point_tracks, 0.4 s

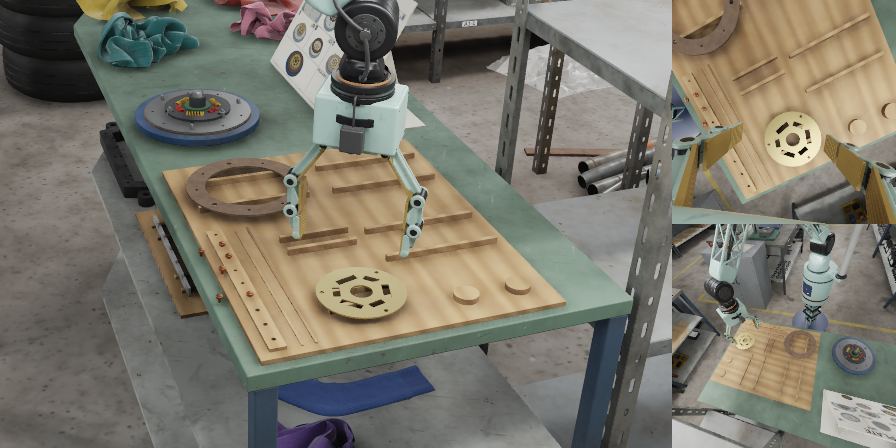R 24 20 1613, -5 86 51, 97 16 -18, 150. Base. Camera 919, 4 -87 -50
0: (356.1, 165.4, 1.552)
1: (296.2, 227.1, 1.628)
2: (406.8, 246.0, 1.598)
base: (0.000, 0.000, 0.000)

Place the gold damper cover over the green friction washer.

0: (365.5, 195.6, 1.542)
1: (305.8, 257.4, 1.618)
2: (417.3, 276.2, 1.585)
